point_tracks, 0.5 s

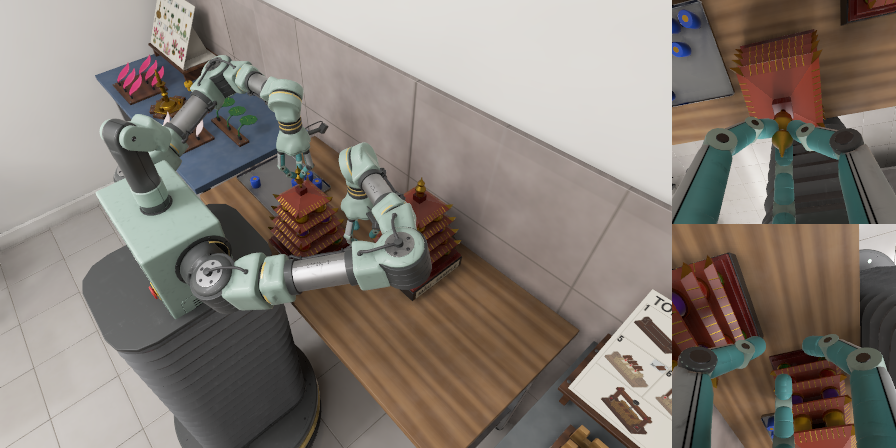R 66 24 1158, 6 68 73, -99 -3 11, 41, tips 0 -29 146, 25 14 147, -25 14 147. L -105 -146 1241, 7 68 73, 84 36 -41, 11, tips 0 12 146, 13 -8 147, -12 -7 146. Base. Camera 1118, -6 -68 -73
0: (359.1, 199.4, 1.071)
1: (371.7, 232.6, 1.155)
2: (348.5, 231.8, 1.162)
3: (0.000, -0.029, 0.146)
4: (0.025, 0.014, 0.147)
5: (-0.025, 0.014, 0.147)
10: (291.7, 136.3, 1.153)
11: (302.1, 172.9, 1.235)
12: (293.2, 169.4, 1.248)
13: (0.000, 0.012, 0.146)
14: (0.013, -0.008, 0.147)
15: (-0.012, -0.007, 0.146)
base: (0.000, 0.000, 0.000)

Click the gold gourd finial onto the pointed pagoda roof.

0: (359.3, 199.4, 1.071)
1: (371.8, 232.6, 1.155)
2: (348.7, 231.8, 1.162)
3: (0.000, -0.028, 0.146)
10: (291.1, 136.2, 1.154)
11: (300.0, 172.2, 1.238)
12: (294.3, 170.0, 1.246)
13: (0.000, 0.003, 0.142)
14: (0.000, 0.000, 0.140)
15: (-0.001, 0.000, 0.139)
